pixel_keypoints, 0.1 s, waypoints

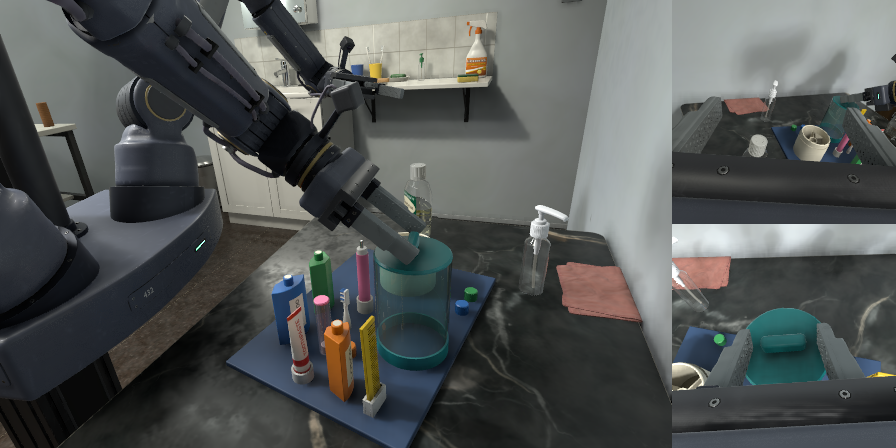R 83 15 449, 79 61 0, -31 41 -86, 58. L 83 -275 817, 52 37 -77, -84 9 -53, 110. Base. Camera 365, -8 -91 -41

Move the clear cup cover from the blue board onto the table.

R488423499575505474569533532 L508291501513296501563304501 B500500500
